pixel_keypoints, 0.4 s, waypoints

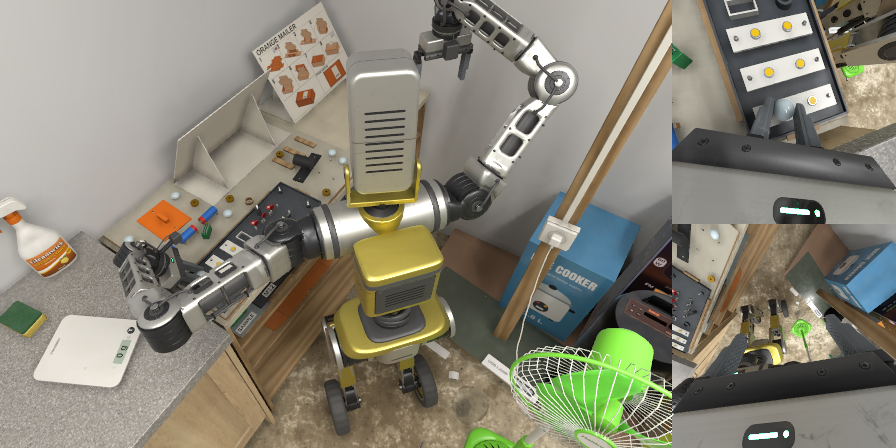R 258 -363 1099, 5 62 78, 96 -25 13, 110. L -378 140 1219, 56 29 77, 44 69 -58, 28. Base. Camera 1088, -6 -62 -78

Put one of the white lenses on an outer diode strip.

L328564509366582515364573502
